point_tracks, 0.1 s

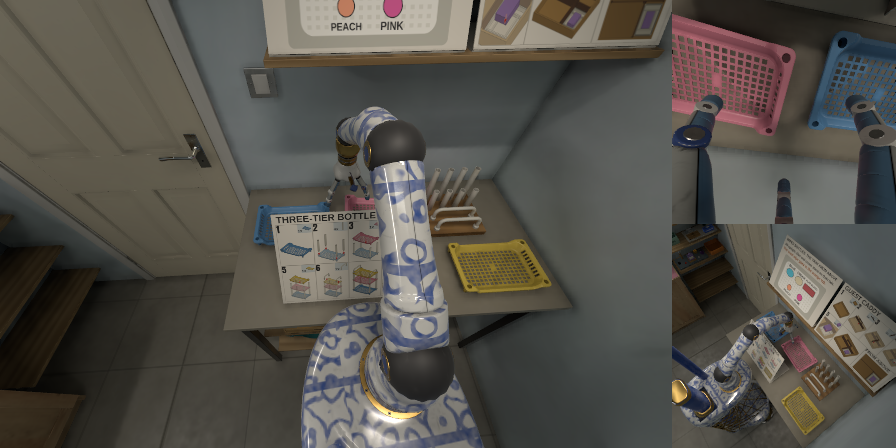R 33 -118 898, -1 55 84, -95 -26 15, 142, tips 0 -82 147, 71 41 147, -71 41 147. Base. Camera 786, 0 -60 -80
0: (345.9, 165.7, 0.797)
1: (366.0, 195.6, 0.885)
2: (323.0, 185.0, 0.910)
3: (0.000, -0.082, 0.147)
4: (0.071, 0.041, 0.147)
5: (-0.071, 0.041, 0.147)
base: (0.000, 0.000, 0.000)

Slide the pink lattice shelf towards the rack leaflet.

0: (361.7, 160.5, 0.784)
1: (376.3, 198.0, 0.856)
2: (342.0, 173.8, 0.916)
